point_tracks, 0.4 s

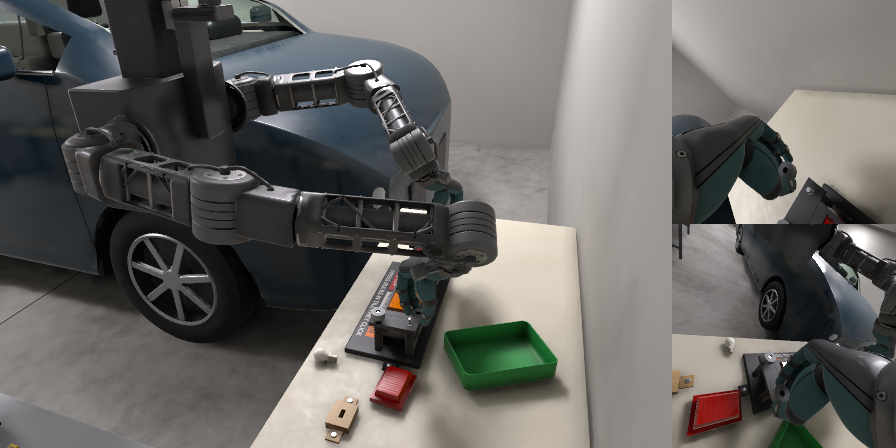R 141 151 841, 7 89 45, -41 -38 83, 19, tips 15 28 124, 24 63 125, 7 62 125, -10 43 56. L 254 -6 1133, 6 89 46, -74 34 -57, 19, tips 15 -28 124, 24 -62 125, 6 -63 125, -10 -43 55. Base. Camera 1517, -6 -89 -45
0: (417.3, 250.7, 0.787)
1: (423.5, 317.4, 0.825)
2: (411.0, 305.4, 0.857)
3: (0.015, 0.028, 0.124)
4: (0.024, 0.063, 0.125)
5: (0.007, 0.062, 0.125)
6: (-0.010, 0.043, 0.056)
10: (447.3, 172.0, 1.078)
11: (439.6, 223.5, 1.121)
12: (450.0, 217.8, 1.144)
13: (0.015, -0.028, 0.124)
14: (0.024, -0.062, 0.125)
15: (0.006, -0.063, 0.125)
16: (-0.010, -0.043, 0.055)
base: (0.000, 0.000, 0.000)

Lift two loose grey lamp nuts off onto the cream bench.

0: (437.2, 308.8, 0.767)
1: (434.9, 372.3, 0.810)
2: (435.7, 362.3, 0.831)
3: (0.016, 0.040, 0.120)
4: (0.023, 0.057, 0.123)
5: (0.006, 0.057, 0.123)
10: (451.7, 192.3, 1.152)
11: (444.5, 237.7, 1.205)
12: (453.5, 236.1, 1.209)
13: (0.016, -0.043, 0.120)
14: (0.023, -0.054, 0.123)
15: (0.006, -0.056, 0.123)
